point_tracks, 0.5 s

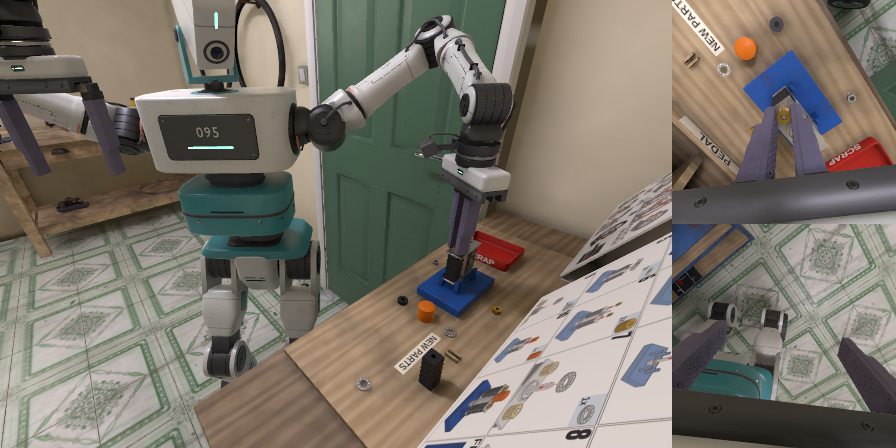R -442 -97 521, 3 88 48, -100 0 6, 128. L 240 41 597, 2 88 48, -20 -46 86, 15. Camera 1309, -2 -88 -48
0: (43.1, 90.1, 0.463)
1: (118.3, 165.8, 0.516)
2: (36.7, 166.6, 0.525)
10: (468.5, 186.7, 0.540)
11: (452.4, 239.3, 0.612)
12: (462.3, 248.7, 0.582)

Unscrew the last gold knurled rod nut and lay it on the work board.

0: (43.1, 90.1, 0.463)
1: (118.4, 165.8, 0.516)
2: (36.8, 166.6, 0.525)
10: (468.6, 187.0, 0.540)
11: (446.1, 238.9, 0.615)
12: (469.0, 249.6, 0.579)
